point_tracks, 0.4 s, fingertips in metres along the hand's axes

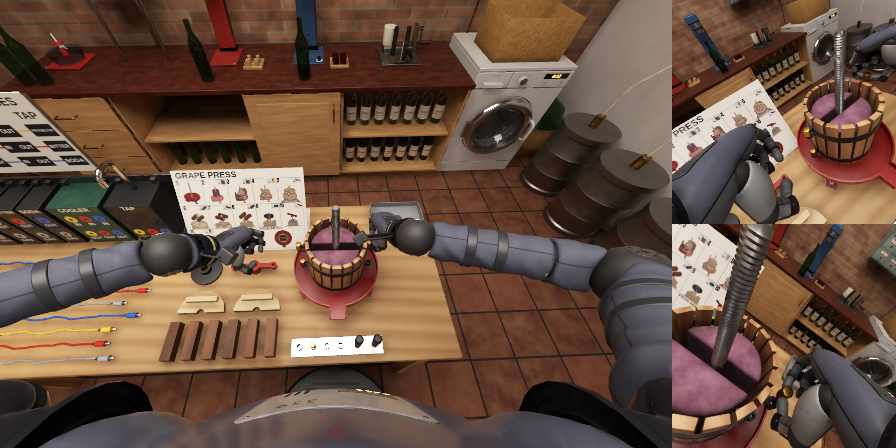R 104 46 708, -11 55 83, -13 -83 54, 4, tips 18 33 106, 18 59 108, 7 45 65, -10 42 58, -22 41 52. L -189 86 628, 29 61 74, -23 80 -56, 13, tips 17 -27 106, 17 -67 108, 6 -44 74, -10 -40 66, -22 -39 60. Base. Head 0 55. Camera 832, 0 -57 -82
0: (384.1, 214.6, 0.609)
1: (373.4, 243.3, 0.702)
2: (371.6, 235.8, 0.715)
3 thumb: (0.018, 0.033, 0.106)
4 index: (0.018, 0.059, 0.108)
5 middle: (0.007, 0.045, 0.065)
6 ring: (-0.010, 0.042, 0.058)
7 little: (-0.022, 0.041, 0.052)
10: (228.6, 229.3, 0.539)
11: (255.3, 264.1, 0.619)
12: (260.7, 252.2, 0.637)
13 thumb: (0.017, -0.027, 0.106)
14 index: (0.017, -0.067, 0.108)
15 middle: (0.006, -0.044, 0.074)
16 ring: (-0.010, -0.040, 0.066)
17 little: (-0.022, -0.039, 0.060)
base: (0.000, 0.000, 0.000)
head: (0.000, 0.961)

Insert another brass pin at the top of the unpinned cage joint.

0: (383.9, 216.8, 0.612)
1: (373.1, 244.5, 0.706)
2: (371.6, 238.2, 0.717)
3 thumb: (0.018, 0.036, 0.105)
4 index: (0.019, 0.056, 0.106)
7 little: (-0.021, 0.041, 0.052)
10: (228.6, 229.3, 0.539)
11: (255.3, 264.1, 0.619)
12: (260.8, 252.1, 0.637)
14 index: (0.018, -0.067, 0.108)
16 ring: (-0.010, -0.040, 0.065)
17 little: (-0.021, -0.038, 0.059)
